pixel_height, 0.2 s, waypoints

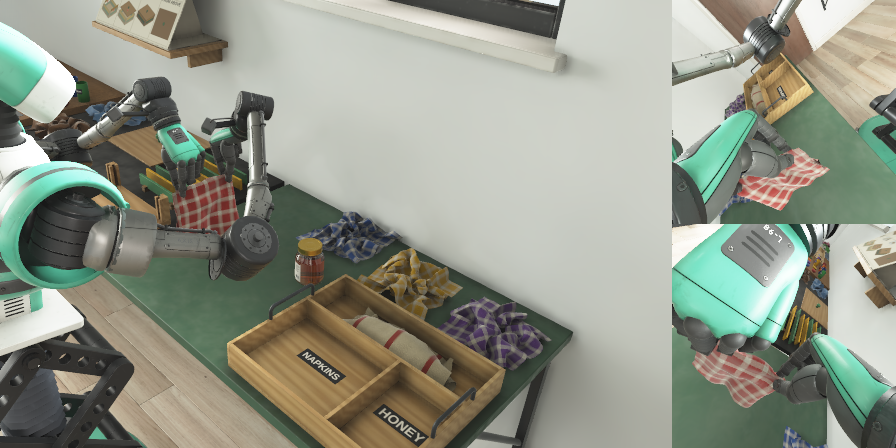R -225 647 1263, 1 100 0, -67 0 74, 0, tips 15 37 125, 17 51 125, 7 45 63, -10 43 56, -22 42 51. L -309 645 1179, 0 100 0, -71 0 71, 0, tips 15 -39 125, 16 -54 126, 6 -45 63, -10 -43 56, -22 -42 51. Base. Camera 888, 2 52 85, 100 -5 0

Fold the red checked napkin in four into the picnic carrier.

R220171256500500500500t502521492i503480491m500499501r500500500l500500500 L175186258500500500500t503481492i504521491m500500500r499500501l500500500 B500500500
